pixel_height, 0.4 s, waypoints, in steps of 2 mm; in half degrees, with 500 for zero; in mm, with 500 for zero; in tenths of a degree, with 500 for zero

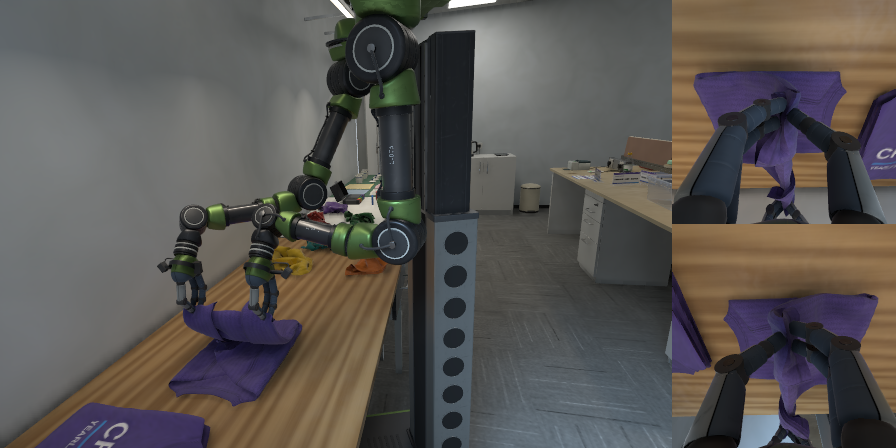R -420 467 919, 0 100 0, 20 0 98, 2, tips 0 -5 144, 12 13 147, -12 14 147. L -212 465 865, 0 100 0, -36 0 -93, 2, tips 0 12 145, 12 -5 147, -12 -10 145. Base. Camera 1411, -2 27 96, 100 6 0

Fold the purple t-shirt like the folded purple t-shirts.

R191306472500499500498t500520489i500482493m500482492 L264312473500499500498t500479489i500519490m500514493
